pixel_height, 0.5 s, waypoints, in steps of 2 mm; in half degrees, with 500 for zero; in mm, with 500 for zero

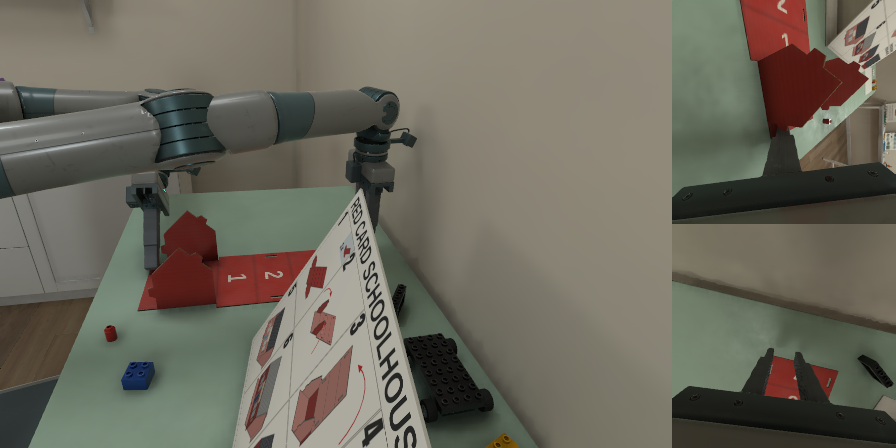R 80 413 759, 0 100 0, 31 0 -95, 38. L -335 450 668, 17 70 -70, 16 -72 -68, 0. Camera 1317, 2 46 89, 100 -5 0

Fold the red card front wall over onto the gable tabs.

R362245437 L151264431501500501500
